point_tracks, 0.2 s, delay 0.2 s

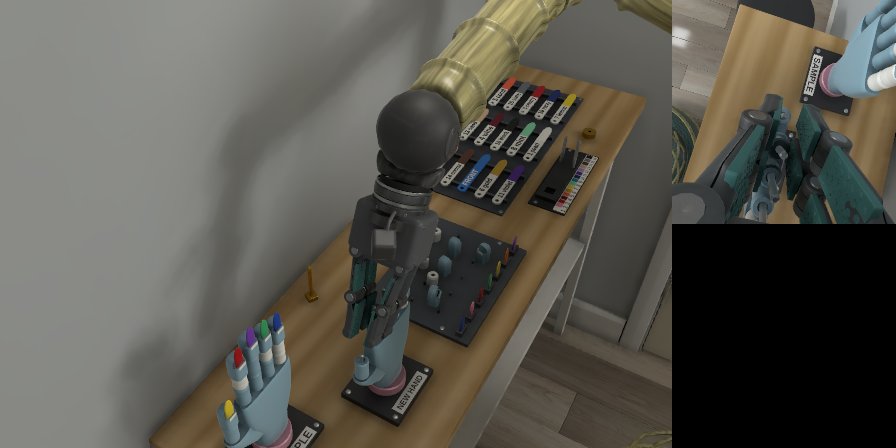R 40 114 808, -20 92 34, -84 -34 42, 16. Camera 791, -3 -74 -67
0: (392.9, 226.7, 0.767)
1: (382.3, 327.3, 0.800)
2: (356.0, 315.1, 0.815)

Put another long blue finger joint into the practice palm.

0: (393.1, 226.8, 0.767)
1: (388.2, 330.0, 0.798)
2: (350.7, 312.5, 0.819)
